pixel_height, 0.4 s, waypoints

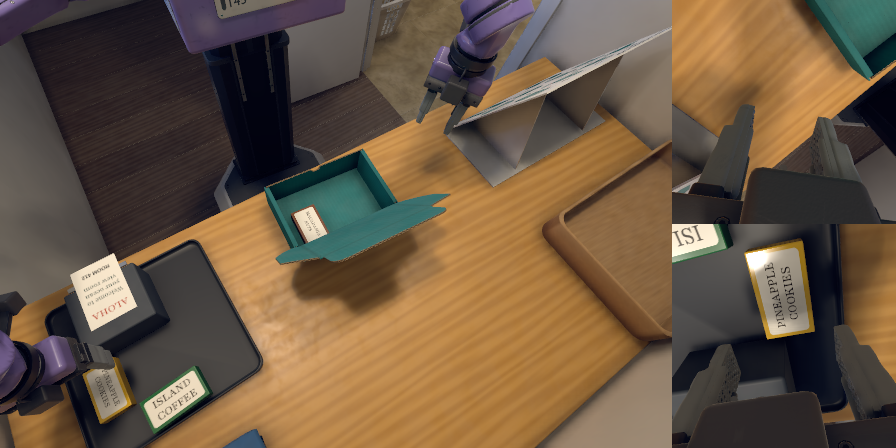R -348 611 20, 0 100 1, -83 1 -55, 73. L 221 507 457, -8 100 -4, -92 -5 39, 44. Base. Camera 713, 6 90 42, 100 -7 0

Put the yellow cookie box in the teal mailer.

R102379029499500500501 L435118207
